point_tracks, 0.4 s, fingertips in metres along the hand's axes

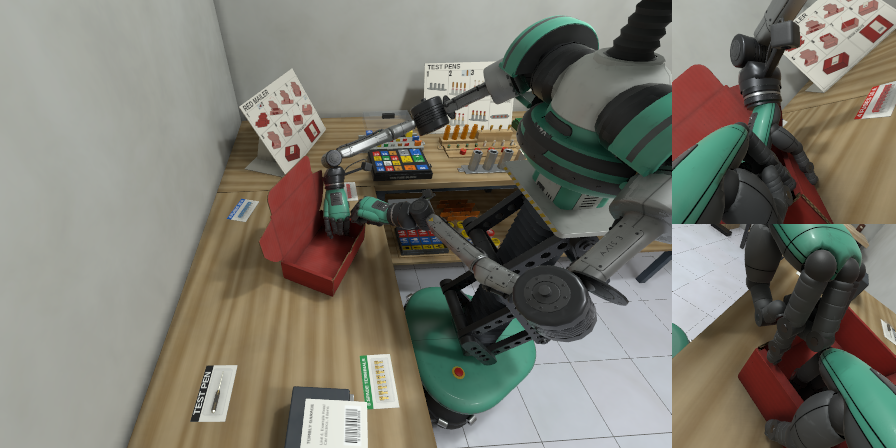R 28 21 971, 11 71 69, 5 69 -72, 7, tips 15 28 125, 18 55 125, 4 44 119, -10 42 109, -28 77 109. L 72 -8 920, -36 47 81, 74 67 -7, 0, tips 21 -45 80, 17 -48 125, 6 -44 74, -10 -40 66, -22 -39 60. Base. Camera 713, -1 -72 -69
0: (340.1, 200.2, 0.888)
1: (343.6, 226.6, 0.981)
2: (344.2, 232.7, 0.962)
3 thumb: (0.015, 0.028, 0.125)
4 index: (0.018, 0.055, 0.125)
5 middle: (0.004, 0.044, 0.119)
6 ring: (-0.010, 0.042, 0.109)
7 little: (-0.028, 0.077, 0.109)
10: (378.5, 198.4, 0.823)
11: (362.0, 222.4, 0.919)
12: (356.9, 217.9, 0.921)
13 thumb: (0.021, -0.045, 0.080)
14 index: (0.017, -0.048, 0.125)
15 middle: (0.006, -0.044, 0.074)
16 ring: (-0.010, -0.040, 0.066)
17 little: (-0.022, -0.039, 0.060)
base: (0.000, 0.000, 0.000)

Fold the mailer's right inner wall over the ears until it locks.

0: (339.4, 200.7, 0.889)
1: (343.2, 227.9, 0.979)
2: (343.6, 232.4, 0.964)
3 thumb: (0.016, 0.063, 0.110)
4 index: (0.019, 0.052, 0.124)
5 middle: (0.005, 0.039, 0.116)
6 ring: (-0.010, 0.041, 0.109)
10: (376.9, 202.8, 0.834)
11: (361.5, 226.7, 0.930)
12: (356.4, 222.3, 0.931)
13 thumb: (0.021, -0.045, 0.081)
14 index: (0.017, -0.047, 0.125)
17 little: (-0.022, -0.039, 0.059)
